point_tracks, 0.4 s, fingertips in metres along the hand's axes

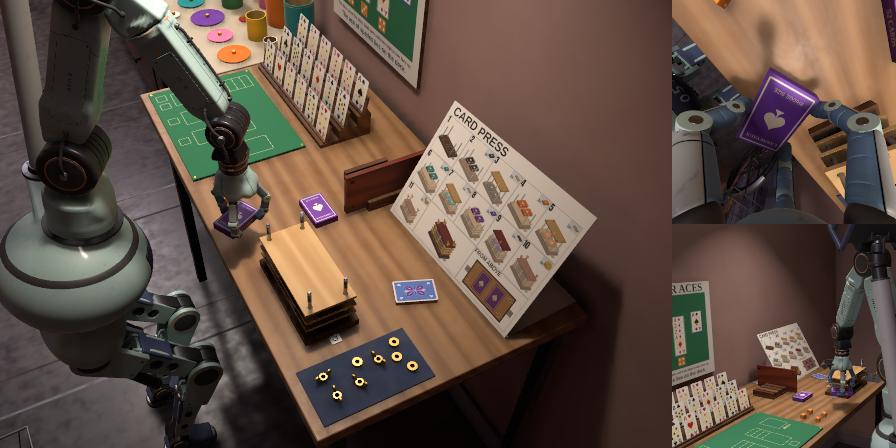R -208 -11 1432, 0 70 71, 81 42 -41, 69, tips 0 -47 147, 33 22 146, -34 22 146. Base. Camera 1079, 0 -71 -71
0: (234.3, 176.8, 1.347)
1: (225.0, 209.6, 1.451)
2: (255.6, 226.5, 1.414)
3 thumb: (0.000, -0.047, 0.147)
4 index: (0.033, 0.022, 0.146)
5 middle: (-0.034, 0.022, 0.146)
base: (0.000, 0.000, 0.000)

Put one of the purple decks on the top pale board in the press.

0: (238.8, 178.8, 1.288)
1: (226.9, 221.4, 1.374)
2: (261.9, 222.2, 1.373)
3 thumb: (0.000, -0.034, 0.145)
4 index: (0.034, 0.013, 0.145)
5 middle: (-0.033, 0.012, 0.145)
